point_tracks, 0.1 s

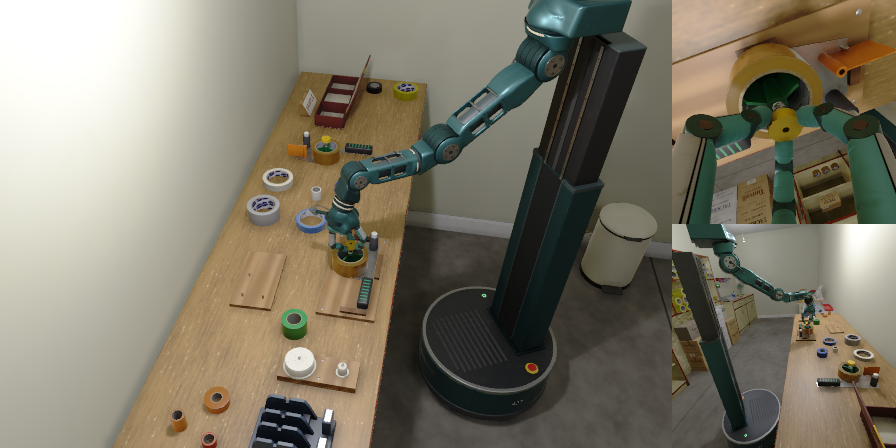R 42 58 1735, 21 64 74, 82 -53 23, 26, tips 0 -21 152, 18 11 152, -18 11 152. Base. Camera 1290, 1 -75 -66
0: (341.1, 216.2, 1.646)
1: (343.1, 247.1, 1.730)
2: (355.9, 238.7, 1.740)
3: (0.000, -0.021, 0.152)
4: (0.018, 0.011, 0.152)
5: (-0.018, 0.011, 0.152)
base: (0.000, 0.000, 0.000)

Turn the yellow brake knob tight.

0: (341.1, 216.0, 1.646)
1: (345.1, 245.6, 1.731)
2: (354.0, 239.7, 1.738)
3: (0.000, -0.018, 0.151)
4: (0.016, 0.009, 0.151)
5: (-0.015, 0.009, 0.151)
